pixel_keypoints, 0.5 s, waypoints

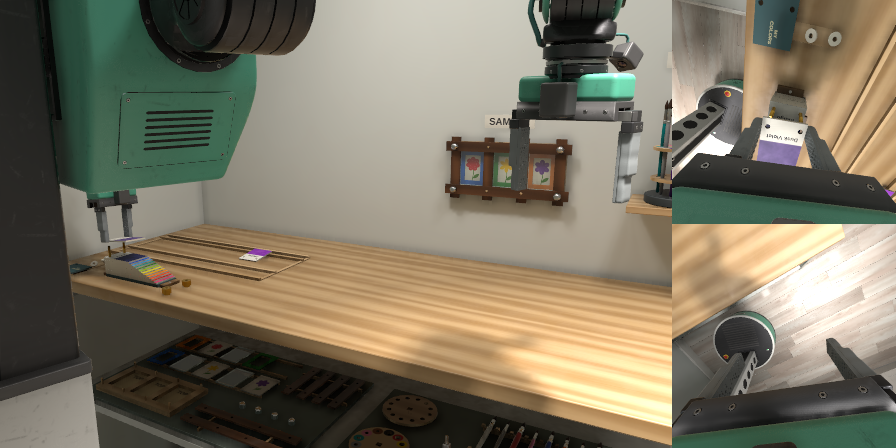R 262 -44 648, 1 98 22, 66 16 -73, 110. L -534 28 1392, 7 99 10, 50 -12 86, 57. Base. Camera 424, -1 -98 -22

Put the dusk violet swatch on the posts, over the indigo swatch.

R736278500677432500787451500 L275447503291517500269523506 B500500500
